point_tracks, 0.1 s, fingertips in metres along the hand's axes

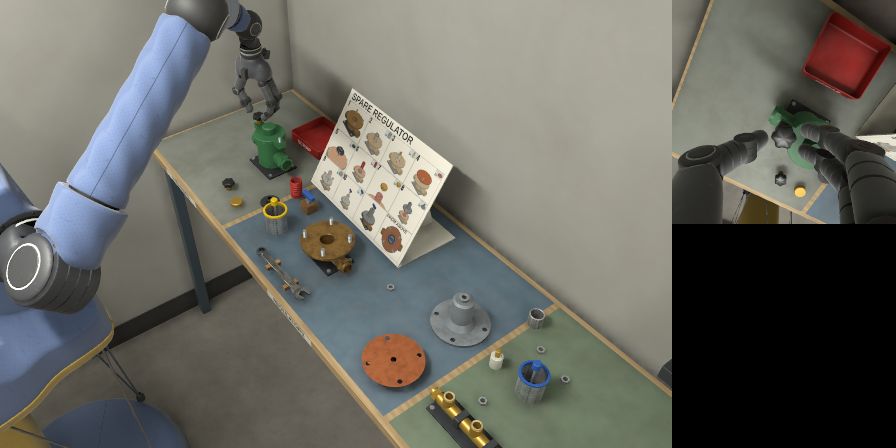R -228 -336 1930, 3 73 68, 87 32 -37, 40, tips 0 -32 176, 15 31 178, -15 30 178. Base. Camera 1233, -2 -73 -68
0: (252.7, 71.9, 1.848)
1: (248.8, 105.6, 1.941)
2: (265.8, 110.8, 1.919)
3 thumb: (0.000, -0.032, 0.176)
4 index: (0.015, 0.031, 0.178)
5 middle: (-0.015, 0.030, 0.178)
base: (0.000, 0.000, 0.000)

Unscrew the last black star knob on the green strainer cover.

0: (252.7, 71.6, 1.848)
1: (252.1, 103.5, 1.949)
2: (262.2, 112.7, 1.911)
5 middle: (-0.015, 0.031, 0.178)
